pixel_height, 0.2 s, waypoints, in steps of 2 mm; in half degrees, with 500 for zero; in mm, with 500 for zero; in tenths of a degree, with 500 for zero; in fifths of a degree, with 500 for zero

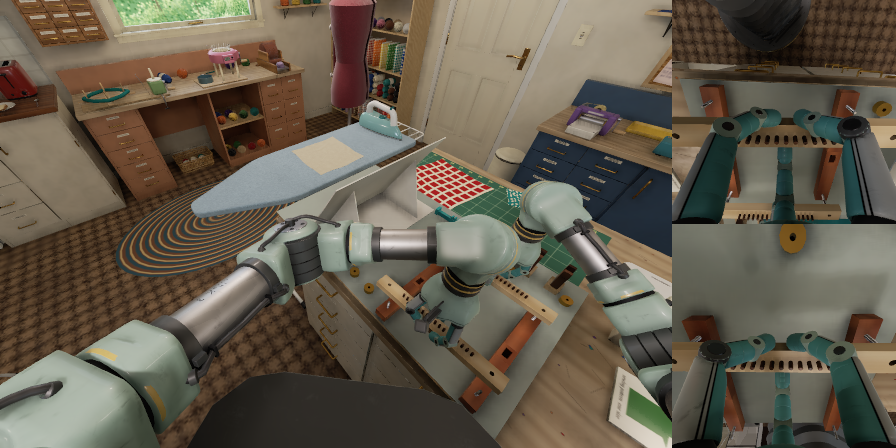R 407 559 384, 0 100 0, 14 0 -99, 29, tips 0 -19 145, 13 4 145, -31 15 146. L 191 515 225, -6 100 -6, -94 -4 33, 30, tips 0 20 145, 14 -4 145, -30 -16 147. Base. Head 7 44. Camera 1542, 0 70 71, 100 0 0

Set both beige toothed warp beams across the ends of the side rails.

R495273491500500500485t500501500i493500497m510495497 L431337498501504501485t500499499i492499497m511505497 B500500500
